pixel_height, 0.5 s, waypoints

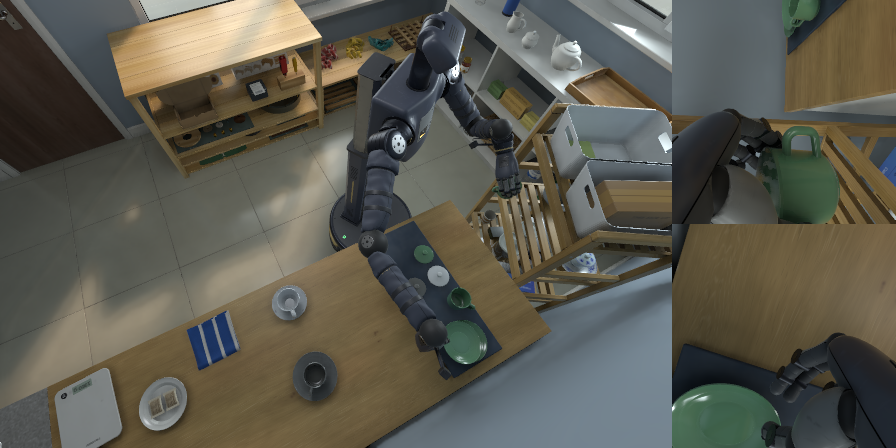R 354 1103 129, 75 64 14, -63 76 -12, 24, tips 15 27 125, 23 66 125, 6 67 125, -10 40 66, -21 39 59. L 668 1020 683, 56 78 -27, 33 8 94, 65, tips 15 -7 124, 21 -85 126, 4 -88 125, -12 -86 122, -27 -89 109. Base. Camera 1201, 1 89 45, 100 -1 0

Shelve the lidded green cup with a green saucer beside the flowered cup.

R437346081499495504501i500500500m500500500r500500500l501500500 L506186181500500500485t500479498i499512500m500507499r500504500l500499500 B500500500
